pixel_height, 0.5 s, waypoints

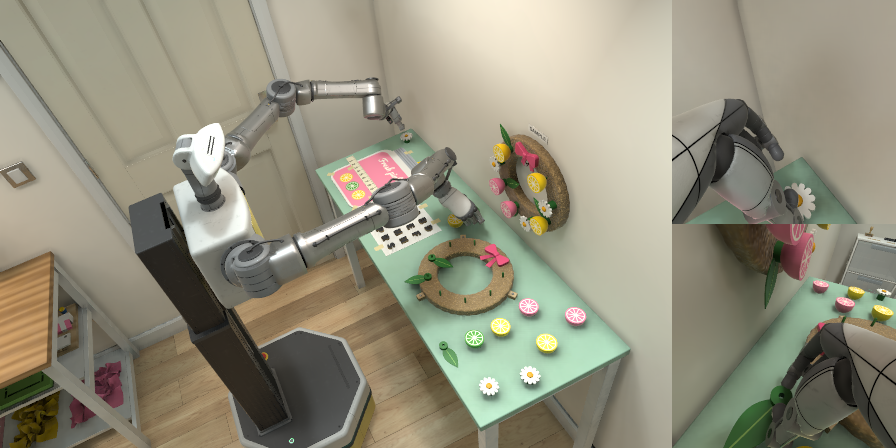R 191 1255 1195, 38 91 19, 44 1 -90, 8, tips 17 34 122, 18 68 123, 7 47 70, -11 45 62. L 3 1211 1726, 46 88 7, 15 0 -99, 21, tips 15 -24 122, 17 -77 123, 7 -47 80, -11 -43 71. Base. Camera 1301, -15 70 70, 98 21 0

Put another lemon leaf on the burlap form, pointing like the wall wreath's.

R473234059500542501492t500507498i501493497m500501498r500501498 L401122090500500500499t500499500i500500500m500500500r500500500 B500500500
